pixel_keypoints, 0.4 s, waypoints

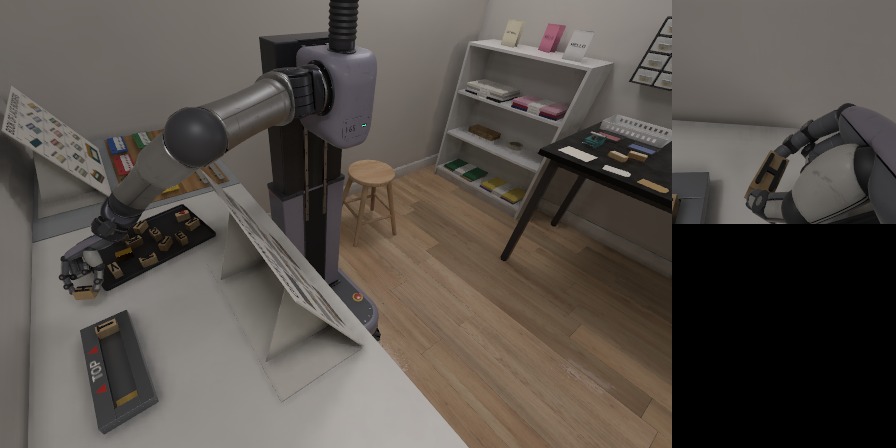R -523 132 659, 6 100 6, -99 7 -12, 19, tips 13 18 104, 13 61 105, 5 37 53, -8 36 47. Base. Camera 1416, 4 -78 -63

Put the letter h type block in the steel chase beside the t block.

R230545411265624447251632441t501512497i501488498m500500500r500499501
